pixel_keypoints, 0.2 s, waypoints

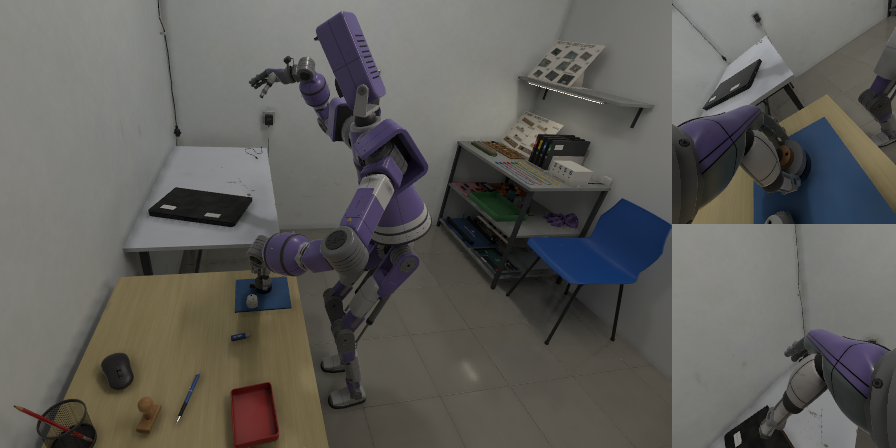R -321 -550 1475, -76 64 10, -47 -66 58, 96, tips 15 -12 123, 21 106 124, 4 106 125, -13 107 122. L -247 192 1234, -9 86 49, 30 50 -82, 51, tips 15 -13 124, 24 -78 125, 6 -79 125, -10 -44 55. Base. Camera 847, 10 -86 -50

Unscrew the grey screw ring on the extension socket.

R443267499426307500416288500 L427542502431592511424579493t502471495i498515498m500513497r500501500 B500500500
